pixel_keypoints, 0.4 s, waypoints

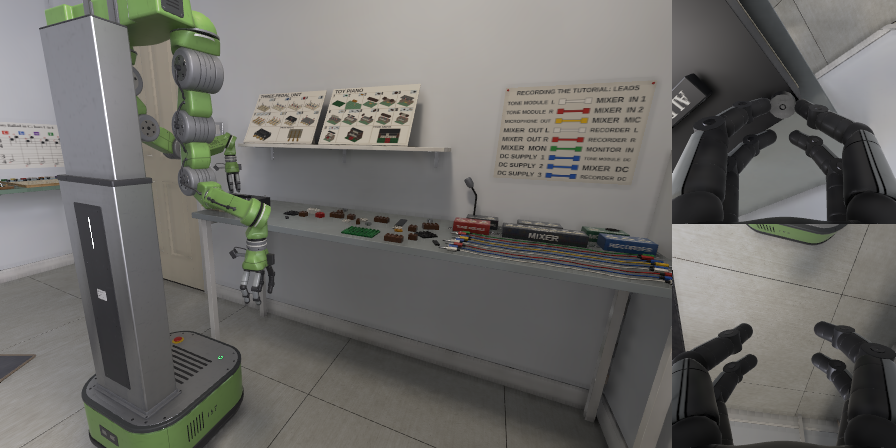R -238 216 959, -2 97 25, 23 -23 94, 60, tips 18 -38 147, 18 38 147, -18 38 147, -18 -38 147. L -546 -184 1674, 4 96 27, -44 -23 87, 22, tips 18 17 146, 18 -20 147, -18 -15 146, -18 14 145. Base. Camera 1107, 2 -97 -24

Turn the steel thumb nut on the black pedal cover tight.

R421548500416612500428594500t500500500i500500500m500500500r500500500 L396414496399448487396448495t500496499i500509497m500503499r500497499 B500500500
